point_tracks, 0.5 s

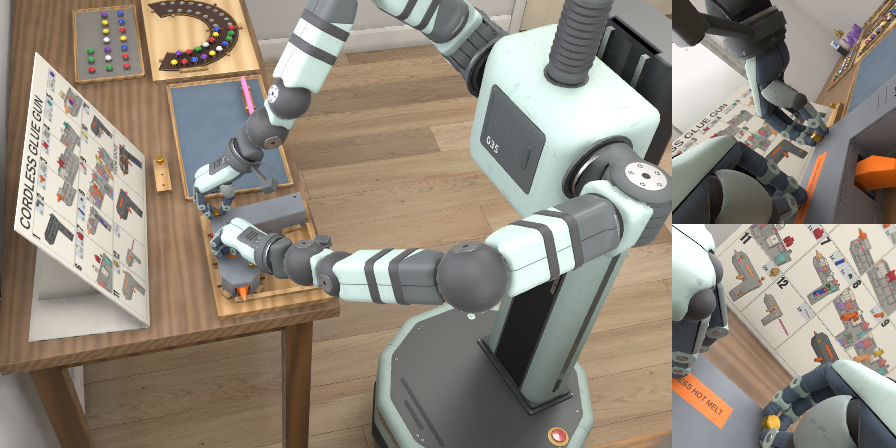R -213 -23 1420, -3 68 73, -99 5 -9, 5, tips 11 30 104, 20 49 105, 5 45 104, -8 34 52. L -181 42 1365, -45 35 82, 66 75 5, 0, tips 11 -40 102, 18 -41 105, 3 -42 105, -11 -42 102. Base. Camera 1096, 4 -68 -73
0: (209.8, 159.9, 1.332)
1: (222.2, 209.7, 1.421)
2: (208.2, 210.4, 1.419)
3: (0.011, 0.030, 0.104)
4: (0.020, 0.049, 0.105)
5: (0.005, 0.045, 0.104)
6: (-0.008, 0.034, 0.052)
10: (255.1, 222.7, 1.267)
11: (232.8, 251.9, 1.366)
12: (225.0, 243.2, 1.365)
13: (0.011, -0.040, 0.102)
14: (0.018, -0.041, 0.105)
15: (0.003, -0.042, 0.105)
16: (-0.011, -0.042, 0.102)
base: (0.000, 0.000, 0.000)

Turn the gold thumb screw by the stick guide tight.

0: (209.4, 161.1, 1.332)
1: (218.3, 213.9, 1.415)
2: (209.9, 208.8, 1.422)
3: (0.016, 0.054, 0.093)
4: (0.018, 0.037, 0.100)
5: (0.005, 0.036, 0.099)
6: (-0.008, 0.035, 0.048)
10: (254.3, 227.5, 1.275)
11: (233.4, 257.1, 1.373)
12: (225.4, 248.3, 1.373)
13: (0.014, -0.041, 0.102)
14: (0.018, -0.036, 0.103)
15: (0.003, -0.039, 0.104)
